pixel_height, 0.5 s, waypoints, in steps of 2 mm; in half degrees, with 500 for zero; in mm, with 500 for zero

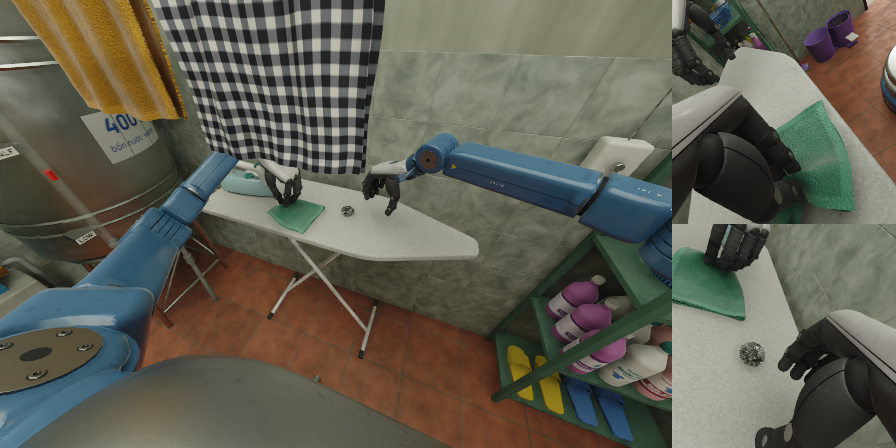R 151 473 662, -7 99 8, -57 -11 82, 80, tips 21 16 177, 30 117 178, 6 117 178, -18 118 173, -39 121 155. L -195 521 731, 3 100 -2, -92 3 38, 3, tips 21 -45 176, 30 -70 178, 6 -70 177, -18 -70 173, -39 -73 155. Camera 1459, 0 66 76, 100 0 0

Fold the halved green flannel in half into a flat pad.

R377202492500500500501t500500500i500500500m500500500r500500500l500500500 L285200472501500501497t502483496i499508497m500505499r500500500l500500500
